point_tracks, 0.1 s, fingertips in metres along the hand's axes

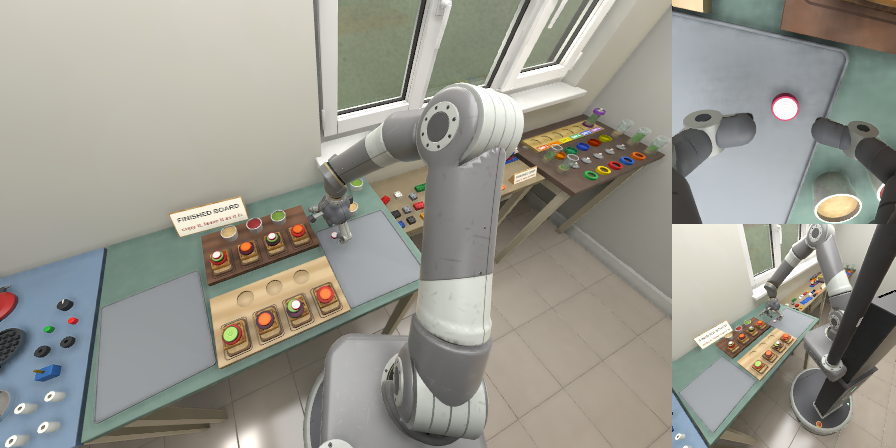R -5 25 913, -2 59 80, -53 -69 49, 43, tips 0 -34 157, 30 125 157, 0 32 160, -30 123 159. Base. Camera 778, 0 -61 -79
0: (334.5, 208.8, 0.816)
1: (338.4, 235.9, 0.897)
2: (329.3, 223.8, 0.928)
3 thumb: (0.000, -0.034, 0.157)
4 index: (0.030, 0.125, 0.157)
5 middle: (0.000, 0.032, 0.160)
6 ring: (-0.030, 0.123, 0.159)
base: (0.000, 0.000, 0.000)

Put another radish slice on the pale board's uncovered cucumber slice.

0: (334.1, 210.4, 0.821)
1: (338.0, 237.0, 0.903)
2: (329.1, 225.0, 0.934)
6 ring: (-0.030, 0.126, 0.156)
